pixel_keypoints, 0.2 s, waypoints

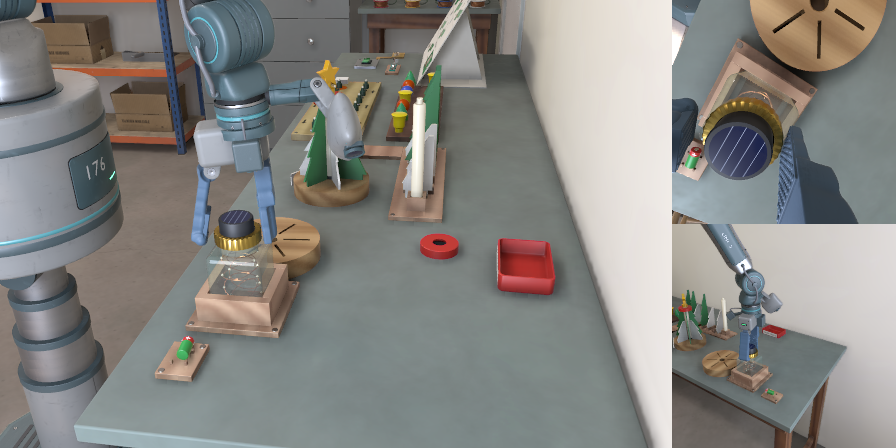R -94 9 845, 10 89 45, 99 -13 4, 69. Base. Camera 500, -3 -89 -45

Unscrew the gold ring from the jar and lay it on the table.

R410382490394512507456521463 B500500500
